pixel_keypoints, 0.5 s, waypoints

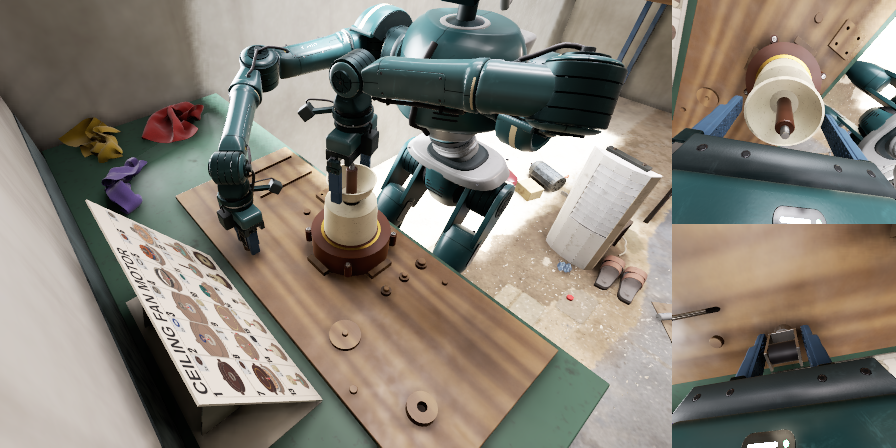R -202 41 856, 1 71 70, 65 53 -55, 47. L 30 -88 728, 1 70 71, 50 -62 60, 110. Base. Camera 1485, -1 -71 -71

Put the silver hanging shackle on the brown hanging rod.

R402467500408517492417533507 L517351501529407501498461500 B500500500
